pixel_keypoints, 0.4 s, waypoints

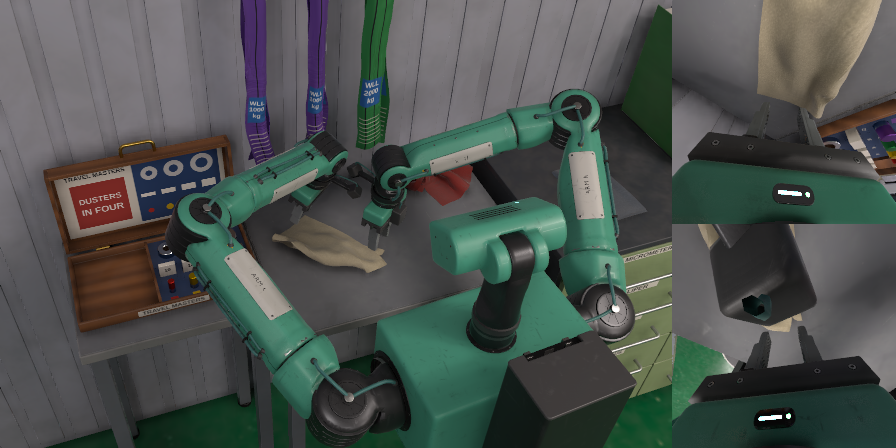R 94 30 1691, -9 69 72, 52 -58 62, 41. L -80 -28 1764, -28 58 76, -49 60 -63, 41. Base. Camera 1282, 3 -71 -70

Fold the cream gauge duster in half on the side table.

R540470501528540502545519499 L480433505459491506473469505 B500500500
